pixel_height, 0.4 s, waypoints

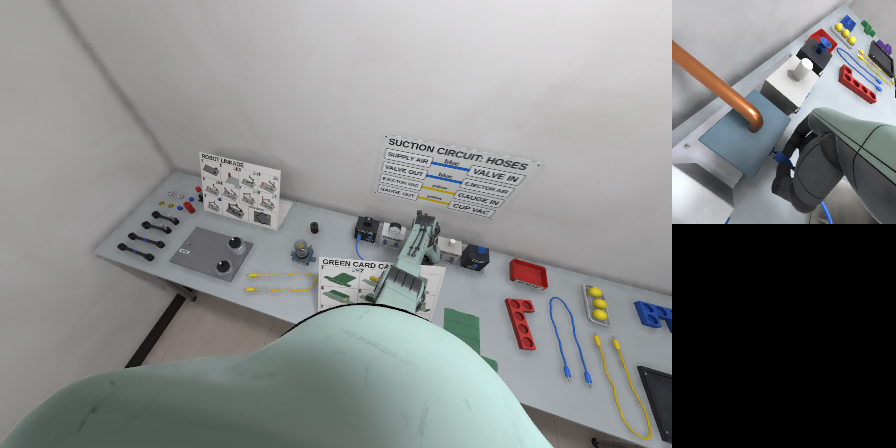R 348 944 492, -34 94 9, 91 35 -24, 0, tips 23 42 128, 25 68 130, 8 54 76, -14 52 67. Base. Head 20 55. Camera 993, 0 81 58, 100 0 0

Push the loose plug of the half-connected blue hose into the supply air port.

R415254049500500500500t503520491i505479484m500500500r500500500 B500500500
